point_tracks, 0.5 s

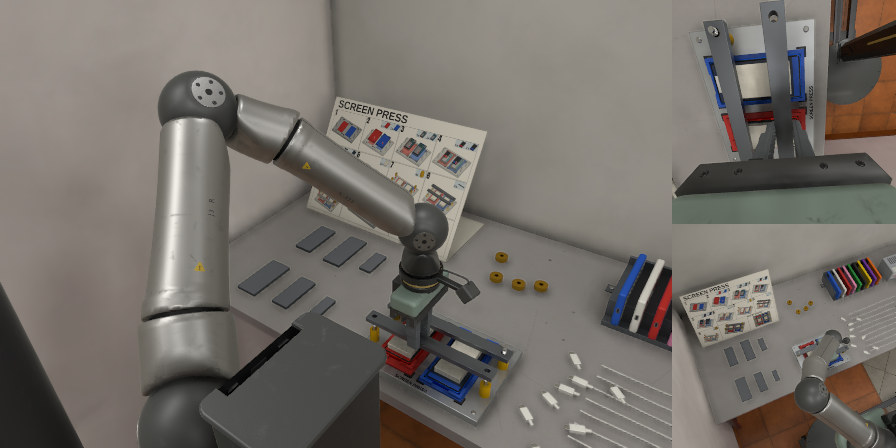R 143 193 937, 6 84 55, -62 46 -64, 23. Camera 757, -5 -84 -55
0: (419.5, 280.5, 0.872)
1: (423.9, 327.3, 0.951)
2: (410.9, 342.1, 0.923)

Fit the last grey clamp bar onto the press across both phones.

0: (419.5, 283.5, 0.876)
1: (422.8, 331.1, 0.953)
2: (412.2, 343.2, 0.930)
